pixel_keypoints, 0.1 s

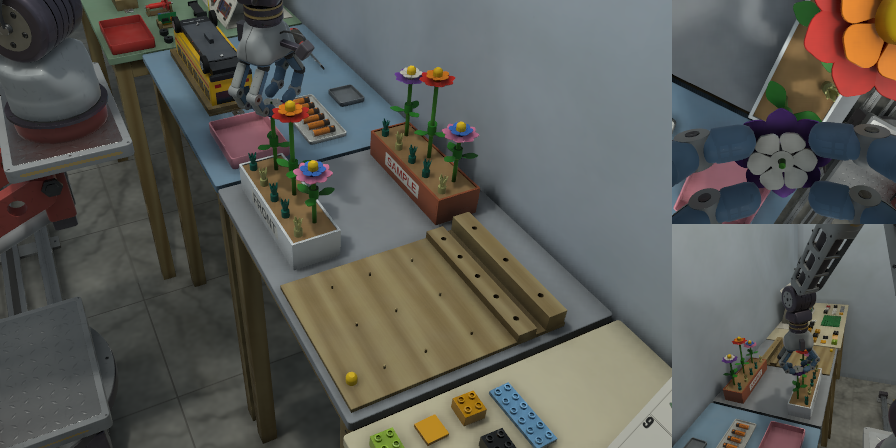R -108 -196 1101, 0 76 65, -58 53 -62, 27, tips 18 -22 131, 18 21 131, -18 21 130, -18 -21 131. Base. Camera 734, 0 -77 -64

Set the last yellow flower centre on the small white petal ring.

R429218497444310499424329496t500500500i500500500m500500500r500501500 B500500500
